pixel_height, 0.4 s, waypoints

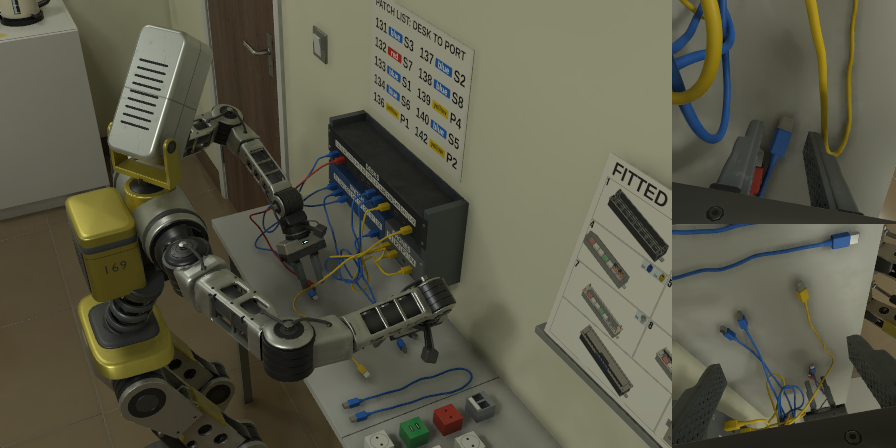R 125 1060 1130, -22 85 48, -90 0 -43, 100. L -64 1195 1460, 27 89 -37, -81 0 -59, 34. Base. Camera 1245, 0 57 82, 100 0 0

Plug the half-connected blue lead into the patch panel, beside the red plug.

L311286032509518484489 B500500500
